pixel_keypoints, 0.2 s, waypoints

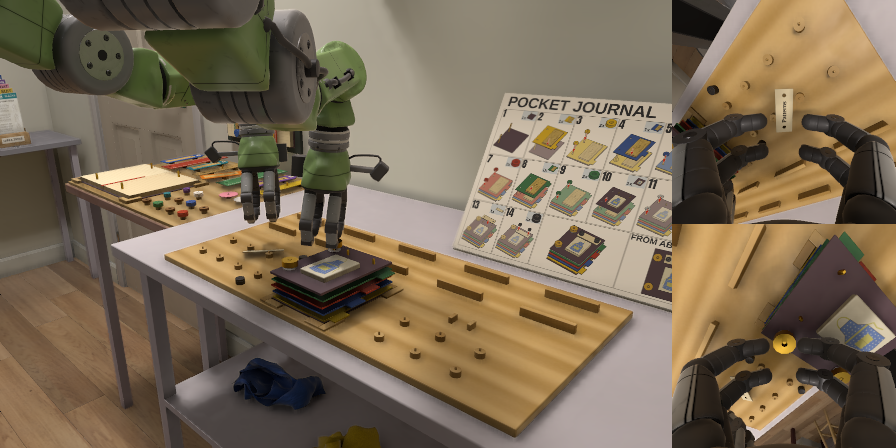R -20 29 871, -6 94 34, -13 33 -94, 27, tips 19 -21 131, 18 21 131, -18 20 130, -18 -21 131. L -126 -3 981, 6 99 13, -3 -13 99, 33, tips 19 25 131, 18 -25 131, -18 -24 131, -18 24 130. Base. Camera 1183, -2 -94 -33

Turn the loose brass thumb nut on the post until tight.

R490417495481524488492538491t500500500i500500500m500500500r500501500 L422394500t500500500i500500500m500500500r500500500
